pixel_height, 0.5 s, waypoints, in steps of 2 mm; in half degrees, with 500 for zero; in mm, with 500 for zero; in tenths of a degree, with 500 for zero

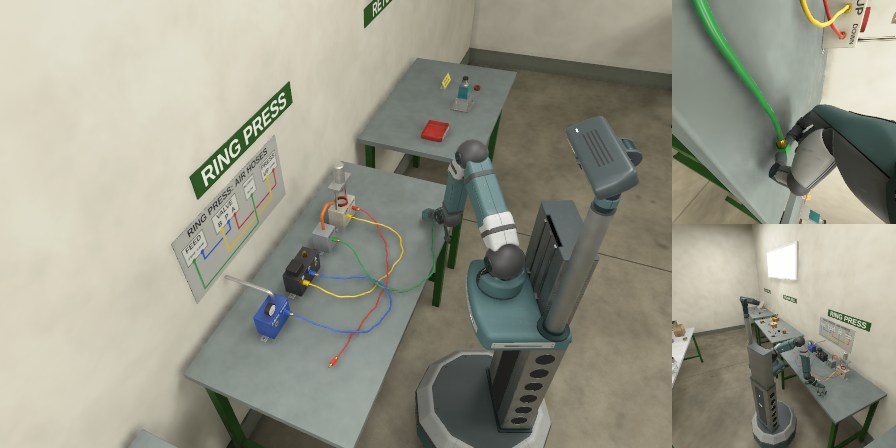R 325 1466 1519, 41 69 60, -87 9 49, 2, tips 18 34 106, 18 60 108, 7 43 64. Base. Camera 1473, -5 70 72, 100 7 0

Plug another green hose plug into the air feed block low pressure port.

R429204050498492499498t500511494i503486492m500503497 B500500500
